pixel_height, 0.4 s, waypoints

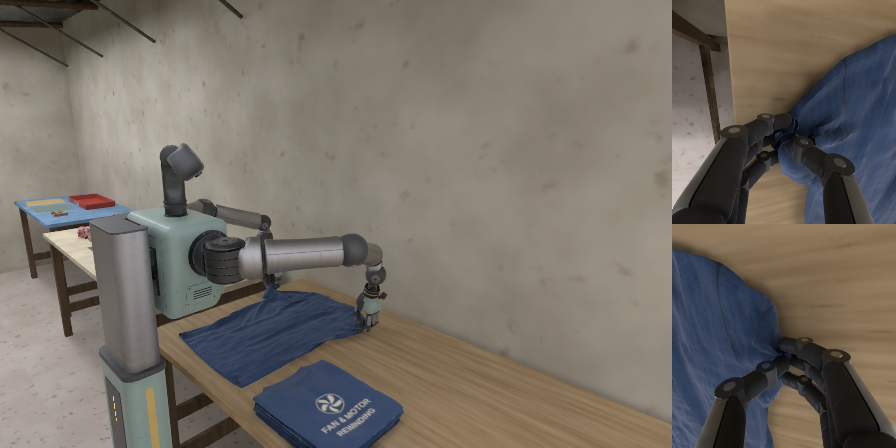R 107 766 1453, -18 97 17, 70 24 -67, 0, tips 0 -4 141, 23 4 144, 0 13 147, -23 3 143. L -286 767 1846, 18 97 -17, 69 -25 -68, 2, tips 0 6 142, 23 -1 144, 0 -13 147, -23 -3 144. Base. Camera 804, 0 24 97, 100 -1 0

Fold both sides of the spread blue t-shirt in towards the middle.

R363326037t500507496i500499499m500489496r500500501 L272284036500500500498t500492496i500501500m500510497r500501499
